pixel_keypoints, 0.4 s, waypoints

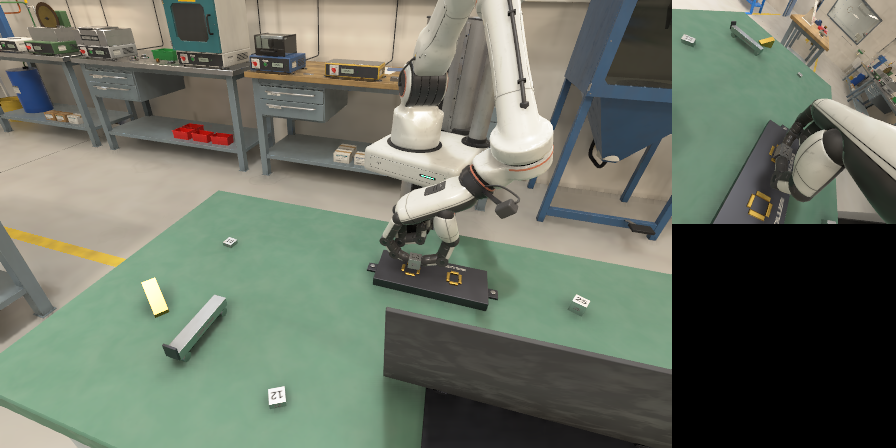R 160 80 711, -1 84 55, -95 -18 26, 8, tips 24 45 154, 25 85 157, 9 64 89, -14 61 79, -31 60 72. Base. Camera 494, 1 -84 -55

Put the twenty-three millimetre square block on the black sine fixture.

R582483508578559508569556505t501506498i501493497m500500500r500500500l500500500 B500500500
